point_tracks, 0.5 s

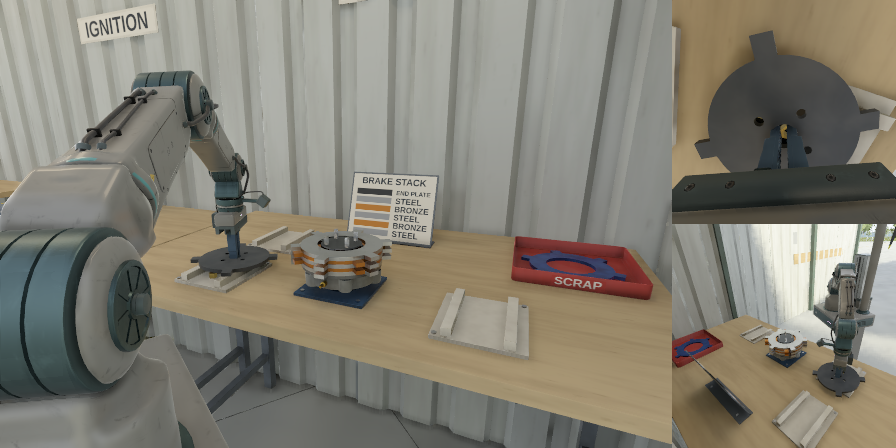R -258 81 984, 1 96 27, -5 27 -96, 7. Base. Camera 370, -2 -96 -27
0: (229.8, 208.9, 0.952)
1: (235.5, 252.9, 0.997)
2: (232.3, 256.5, 0.971)
base: (0.000, 0.000, 0.000)

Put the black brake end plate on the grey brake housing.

0: (228.8, 204.2, 0.948)
1: (234.8, 248.4, 0.995)
2: (231.2, 252.4, 0.966)
